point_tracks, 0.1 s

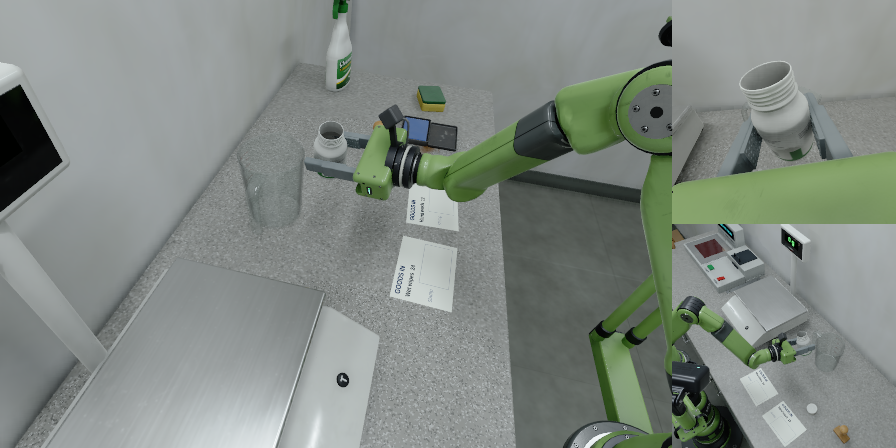R -34 -121 645, -91 -23 33, 37 -82 44, 50. Camera 566, 5 -70 -71
0: (384.8, 161.8, 0.605)
1: (305.6, 164.9, 0.630)
2: (322.3, 133.1, 0.660)

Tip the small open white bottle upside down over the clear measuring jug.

0: (368.5, 139.7, 0.616)
1: (292.0, 139.9, 0.640)
2: (306.0, 110.1, 0.659)
